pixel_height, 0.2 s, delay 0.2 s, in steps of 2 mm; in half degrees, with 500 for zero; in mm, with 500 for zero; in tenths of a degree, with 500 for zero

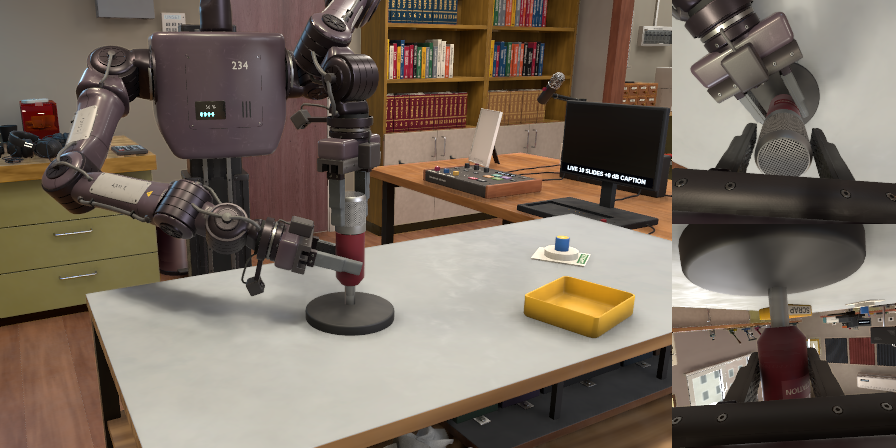R 28 317 934, 97 26 -1, 1 0 100, 46. L 21 238 935, 0 100 0, 55 0 84, 57. Base. Camera 1212, 0 26 96, 100 0 0

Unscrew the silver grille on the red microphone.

R353260448500500500492 L349213487500501500485 B500500500
